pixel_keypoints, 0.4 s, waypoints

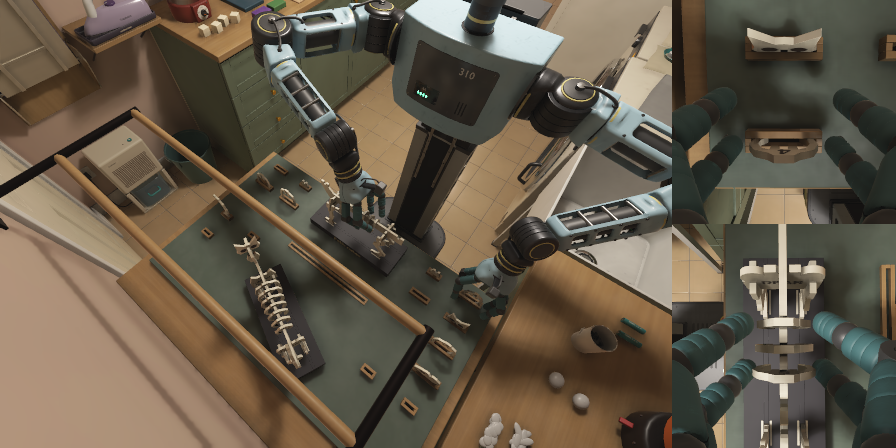R 82 -14 748, 38 70 60, -63 67 -39, 37, tips 19 -27 131, 19 26 131, -19 28 131, -19 -28 131. L 335 188 742, -26 72 64, -78 -55 30, 61, tips 19 39 131, 19 -38 131, -19 -38 131, -19 38 130. Base. Camera 1661, 1 -49 -87

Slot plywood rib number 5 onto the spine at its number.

R515435503539478504524504500t500497500i500504500m500481495r500519494 L664567500620598498648627501t500497500i500502500m500502500r500498500 B500500500
